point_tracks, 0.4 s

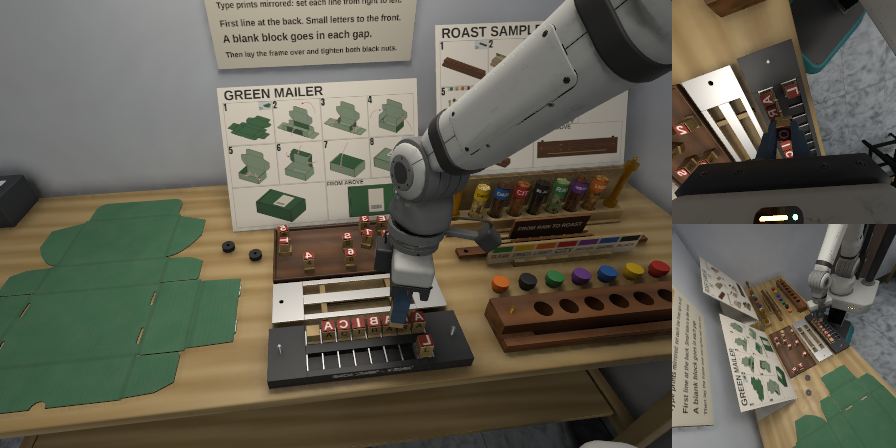R 91 122 531, -5 83 56, -12 55 -83, 18. Base. Camera 521, -1 -77 -63
0: (411.8, 240.8, 0.464)
1: (397.4, 297.5, 0.547)
2: (397.9, 316.7, 0.515)
base: (0.000, 0.000, 0.000)

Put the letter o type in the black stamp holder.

0: (427.0, 267.1, 0.458)
1: (408.9, 326.8, 0.531)
2: (412.8, 337.8, 0.514)
